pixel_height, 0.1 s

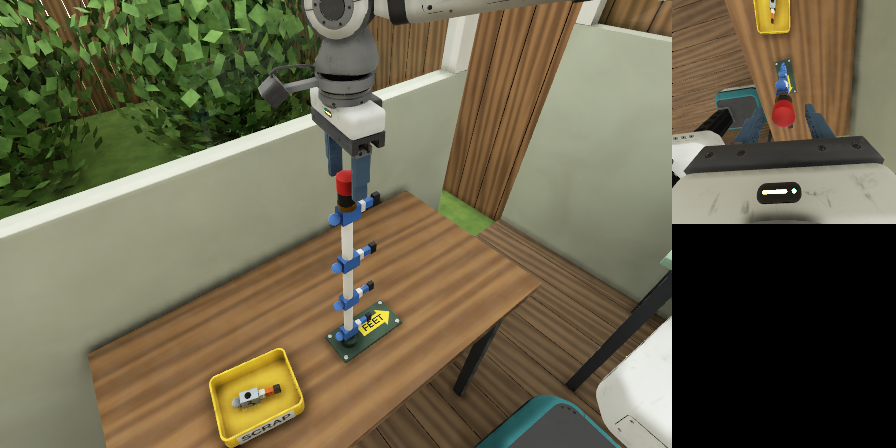R 6 298 417, 1 100 0, -47 0 88, 60. Camera 751, -2 68 73, 100 3 0

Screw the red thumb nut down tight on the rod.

R349158486500500500520
